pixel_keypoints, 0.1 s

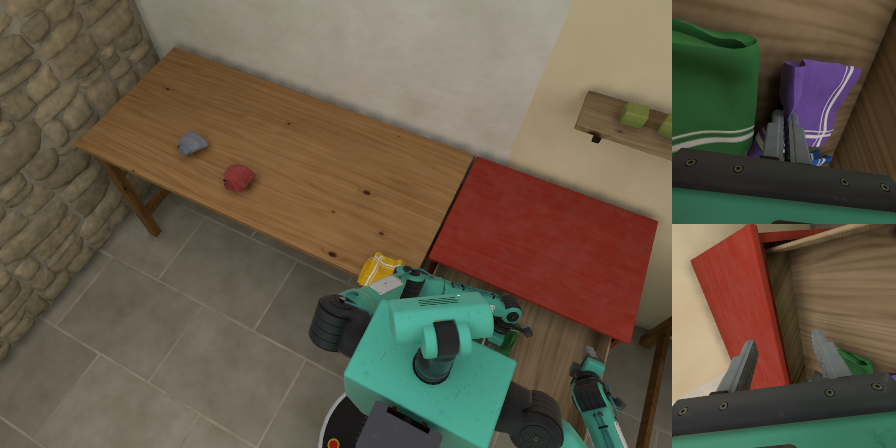R 749 407 1476, 37 -25 89, -27 89 36, 60. L 527 455 1720, -21 84 50, -42 38 -82, 3. Base. Camera 2385, -4 -52 -85

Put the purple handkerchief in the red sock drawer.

R749731500 L661654500648695497649688502 B500500500
